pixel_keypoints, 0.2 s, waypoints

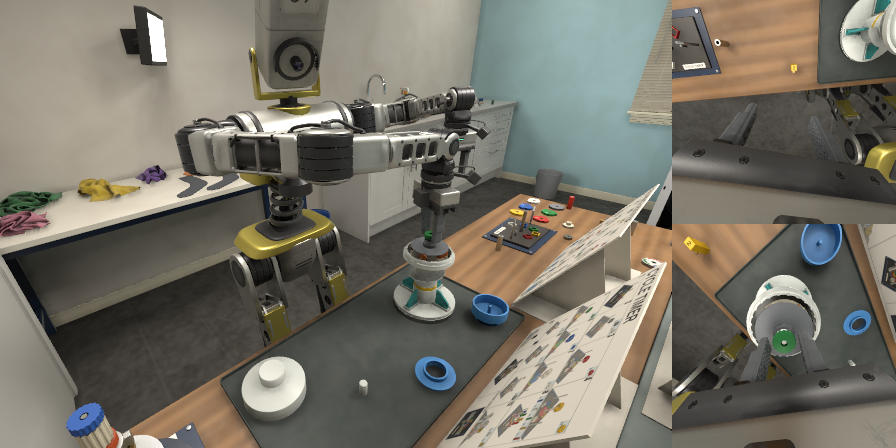R 224 21 766, 3 90 44, 31 41 -86, 38. L 337 -145 953, 4 90 44, -93 20 -32, 70. Base. Camera 578, -3 -90 -44

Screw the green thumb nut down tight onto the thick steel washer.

R598440500586504500600520500 L618363500 B500500500
